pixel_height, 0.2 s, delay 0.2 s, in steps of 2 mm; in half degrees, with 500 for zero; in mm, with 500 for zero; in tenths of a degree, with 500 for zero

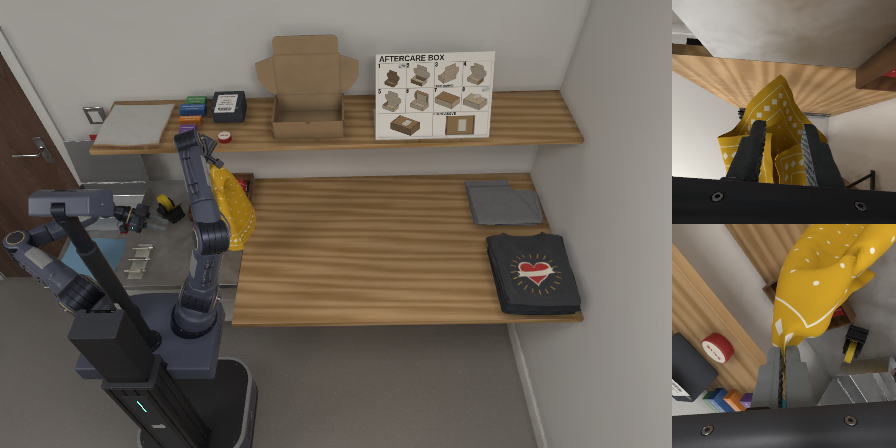R -473 1127 1294, 1 82 57, -50 50 -71, 3. L -739 1478 1305, 88 47 -1, 2 -1 100, 30. Base. Camera 2449, -2 75 66, 100 3 0

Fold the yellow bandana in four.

R209159661500500500498 L163224485 B490500500
